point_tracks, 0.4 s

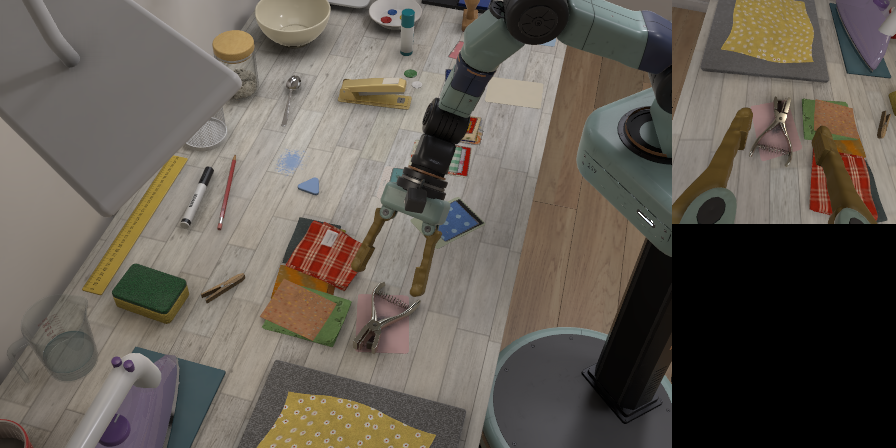R 74 69 1138, -34 93 12, -87 -36 35, 75. Camera 976, -2 -67 -74
0: (418.4, 191.9, 1.124)
1: (419.2, 286.0, 1.122)
2: (358.2, 259.9, 1.155)

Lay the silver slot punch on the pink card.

0: (427.4, 165.8, 1.116)
1: (435.9, 263.6, 1.109)
2: (359.7, 232.4, 1.151)
